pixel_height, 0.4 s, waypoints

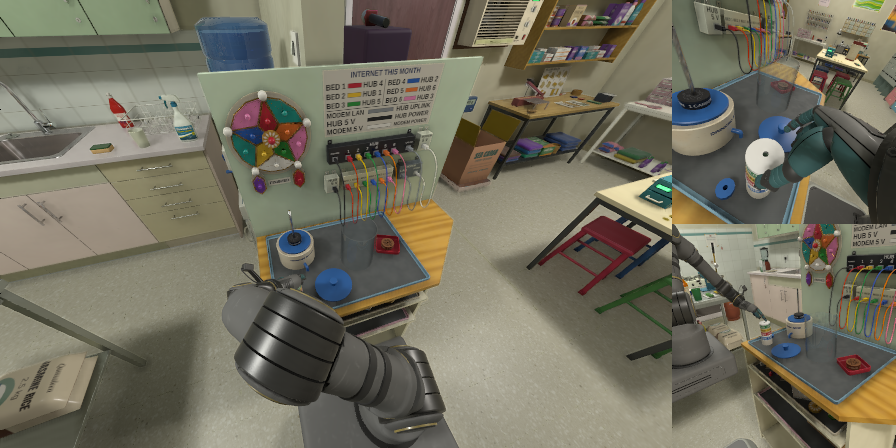R -139 616 377, -18 85 50, 94 0 33, 49, tips 13 -3 104, 13 81 105, 6 37 62. Base. Head -18 44. Camera 766, 0 69 72, 100 0 0

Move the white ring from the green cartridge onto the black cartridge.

R290282126500500500492t500505500i500495500m500500500 B500500500 E501500
